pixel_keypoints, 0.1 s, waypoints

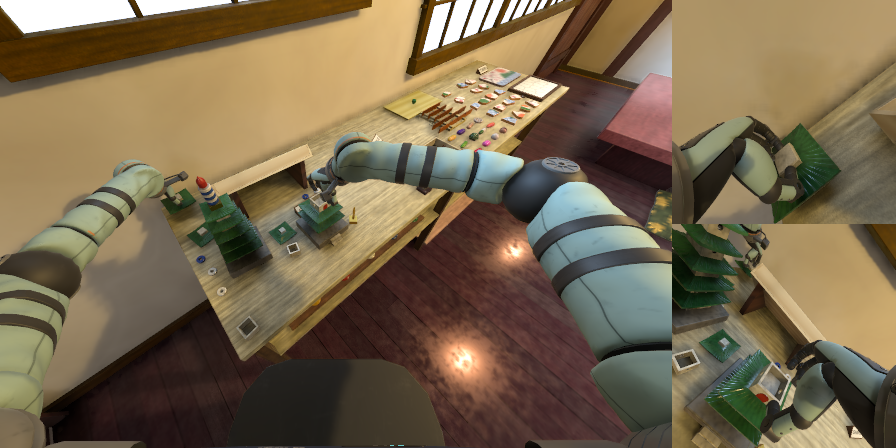R -37 -71 603, -1 60 80, -66 -60 45, 31, tips 13 9 91, 13 70 91, 5 36 61. L -516 -79 729, 8 52 85, 71 57 -41, 14, tips 14 -21 90, 14 -57 92, 5 -37 57. Base. Head 0 46. Camera 595, 0 -60 -80

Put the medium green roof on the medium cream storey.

R489401458497468461484449469t500500500i500499500m500500500 L305410460338455469335451462t500495498i501507497m500500500 B500500500
